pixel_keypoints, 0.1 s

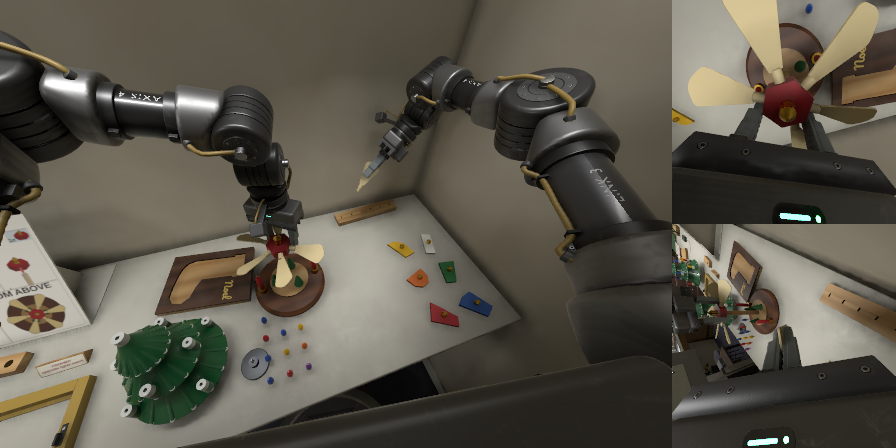R 92 -145 643, -63 69 35, 34 -15 93, 2. L -128 39 539, 0 68 74, -96 -20 19, 51. Base. Camera 607, 0 -68 -74

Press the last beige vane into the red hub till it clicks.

R556379490522426468523427457 L435467500435518498458526501 B500500500
